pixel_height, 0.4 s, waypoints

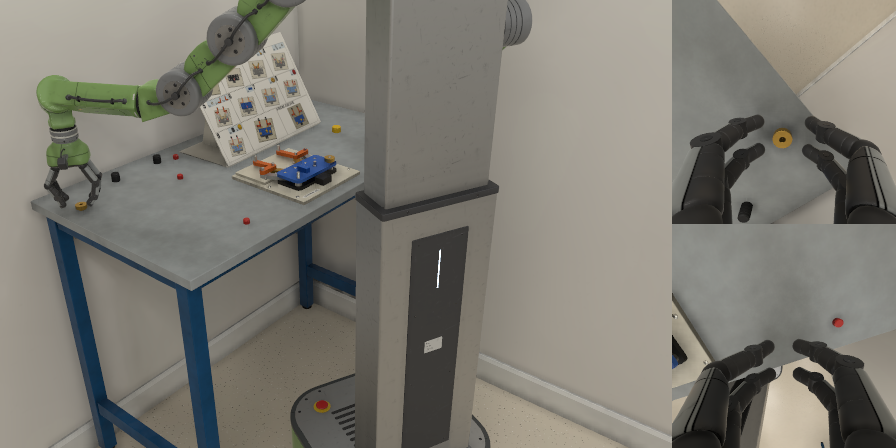R 134 684 1829, 0 100 0, 84 0 55, 19, tips 18 -18 146, 18 18 147, -18 18 146, -18 -18 146. L -618 738 1487, 0 100 0, -99 0 -16, 44, tips 18 30 146, 18 -30 147, -18 -30 146, -18 30 146. Base. Camera 776, 0 48 88, 100 1 0

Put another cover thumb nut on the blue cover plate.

R385123093500500500494t500502501i500497500m500497500r500503500 L079206016500501500478t500488499i500514499m500513499r500487499 B500500500
